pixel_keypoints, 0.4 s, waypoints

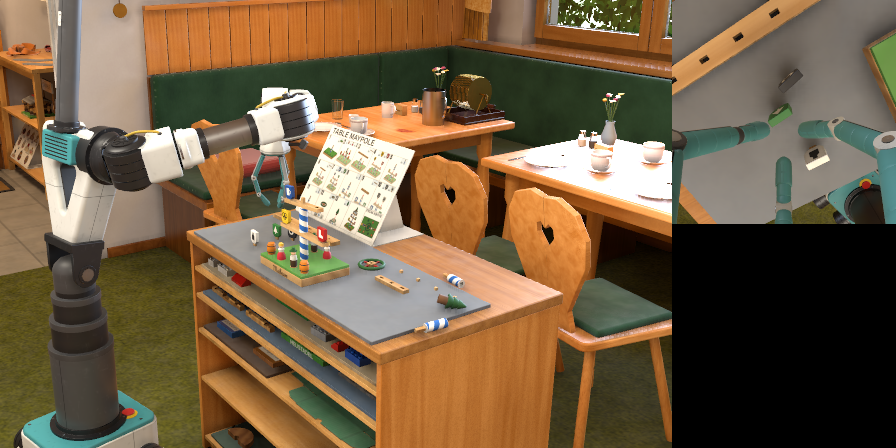R -173 -63 2489, -1 95 32, -45 28 -85, 31, tips 0 -22 199, 18 11 200, -19 11 199. Base. Camera 1628, 0 -95 -32

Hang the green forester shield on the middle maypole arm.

R438434508445490505433495512i500500500m500500500 B500500500
